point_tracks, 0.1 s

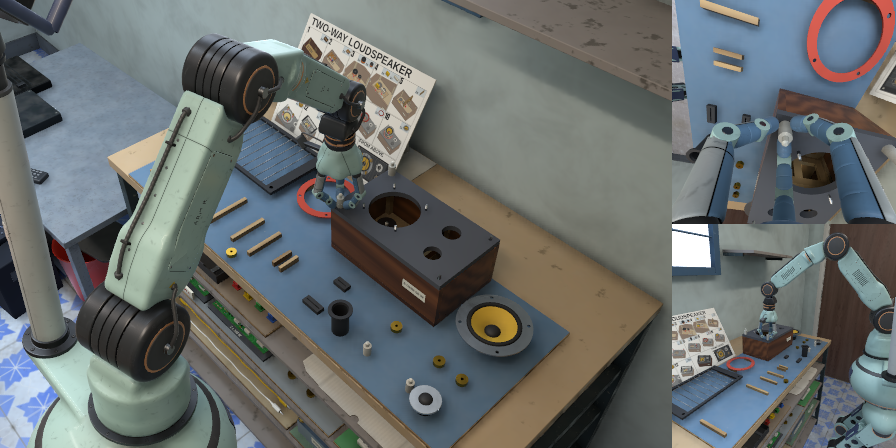R 7 -49 1443, 0 71 70, 89 -32 33, 17, tips 0 -15 145, 14 9 146, -15 9 145. Base. Camera 1115, 0 -72 -70
0: (338.8, 153.5, 1.358)
1: (330.4, 202.0, 1.436)
2: (346.4, 196.4, 1.449)
3: (0.000, -0.015, 0.145)
4: (0.014, 0.009, 0.146)
5: (-0.015, 0.009, 0.145)
base: (0.000, 0.000, 0.000)

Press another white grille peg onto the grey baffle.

0: (338.7, 153.6, 1.359)
1: (329.6, 202.4, 1.436)
2: (347.1, 196.2, 1.449)
3: (0.000, -0.018, 0.145)
4: (0.015, 0.009, 0.146)
5: (-0.017, 0.010, 0.145)
